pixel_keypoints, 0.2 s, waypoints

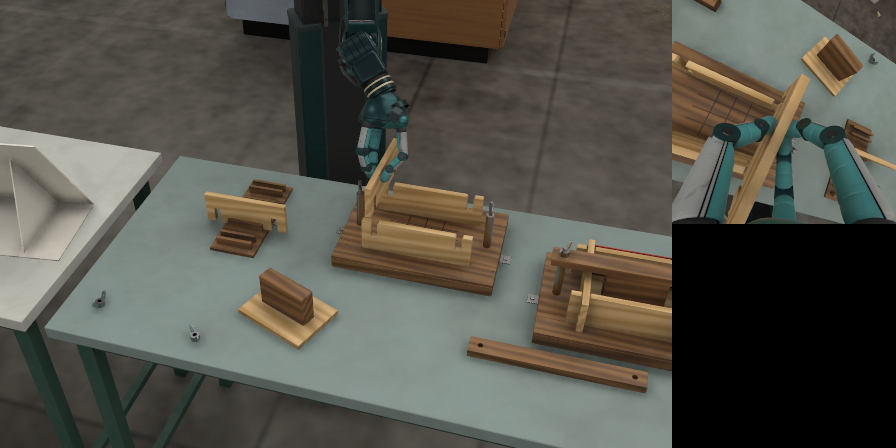R 78 -101 1604, -14 98 15, -93 -18 31, 6, tips 0 -18 153, 7 4 149, -7 4 149. Base. Camera 1133, -3 -77 -64

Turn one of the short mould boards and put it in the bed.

R546342506544433505535431503t500535476i492481490m508481489 B500500500
